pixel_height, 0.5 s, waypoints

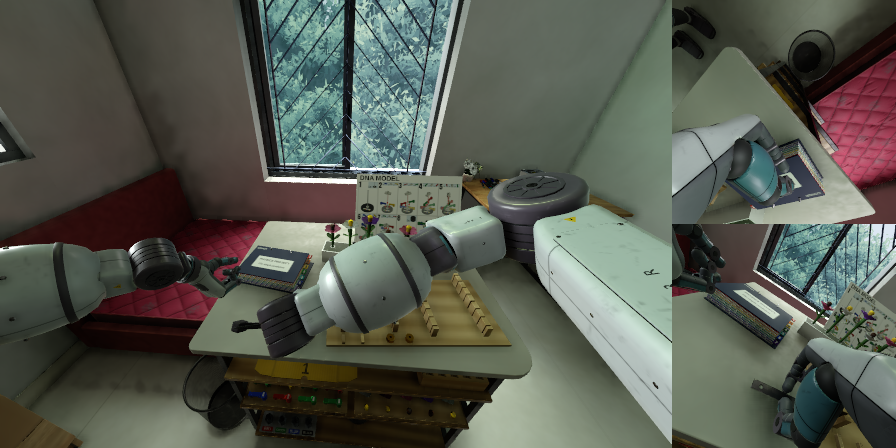R -88 563 372, 0 100 8, 16 -8 98, 2, tips 24 40 133, 27 71 135, 9 55 79. L -320 487 530, 24 25 94, -19 -94 30, 0, tips 21 -43 153, 24 -73 155, 9 -54 93. Base. Head 0 32. Camera 579, 0 53 85, 100 0 0

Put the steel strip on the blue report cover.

R302319042500500500498t500506497i501494497m500500500 L234265092t500500500i500500500m500500500 B500500500 E500501
